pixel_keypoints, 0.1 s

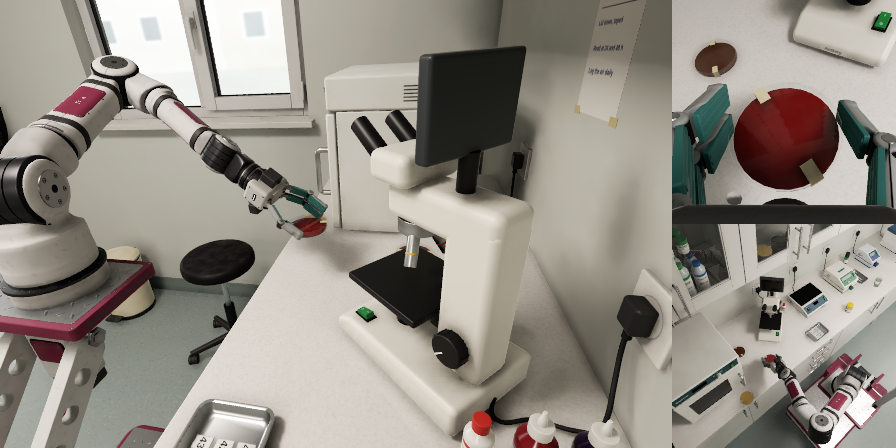R -59 -6 793, 80 60 -5, -44 52 -73, 86. Camera 1390, -6 -89 -45

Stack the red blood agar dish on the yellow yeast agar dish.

R421447550472476550452509560
